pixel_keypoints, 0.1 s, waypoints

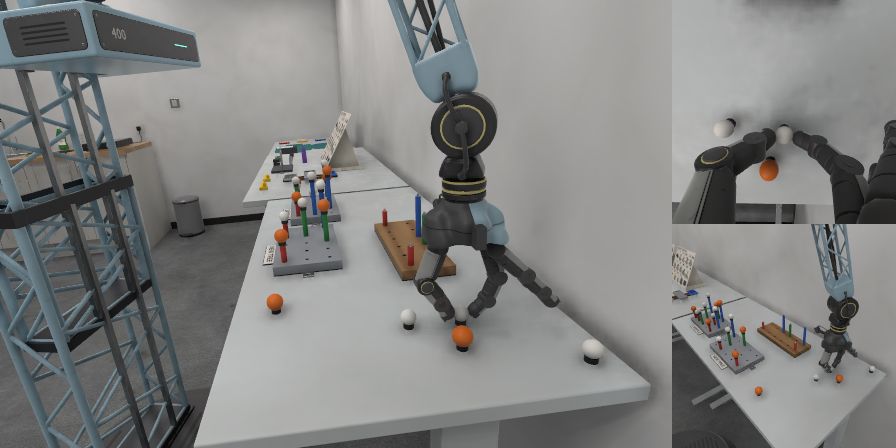R 196 128 604, 8 94 32, 99 -10 4, 21, tips 0 -23 176, 30 125 157, 0 21 178, -30 125 157. Camera 364, -8 -94 -32

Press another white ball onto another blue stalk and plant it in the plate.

R624499503615608504630605503t500513495i500496503m500480492r500497503
